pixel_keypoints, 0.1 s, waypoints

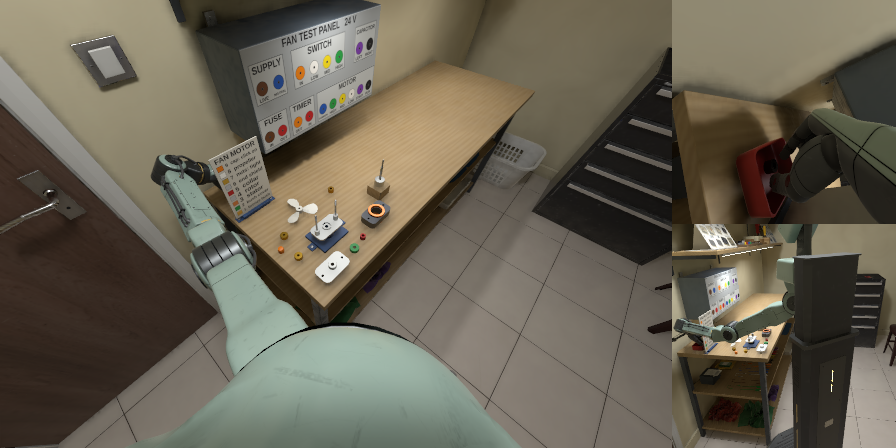R -327 -126 911, 45 50 74, 19 -86 47, 14, tips 20 33 149, 20 80 150, 9 52 81, -13 49 74. Base. Head 5 52. Camera 678, 0 -61 -79

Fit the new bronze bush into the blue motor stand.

R379407485404449483408434489t500499500i500501500m499500506r500500504 B499500500 E501500
